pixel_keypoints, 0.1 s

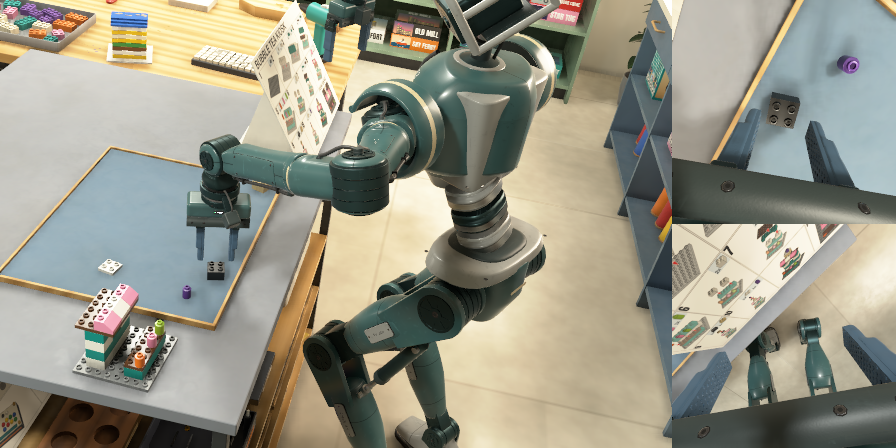R 22 -403 1877, -13 81 57, 66 -35 66, 110. L -222 53 1496, -13 82 56, -98 -4 -18, 45. Base. Camera 979, 13 -81 -57

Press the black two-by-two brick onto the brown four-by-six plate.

L383466502
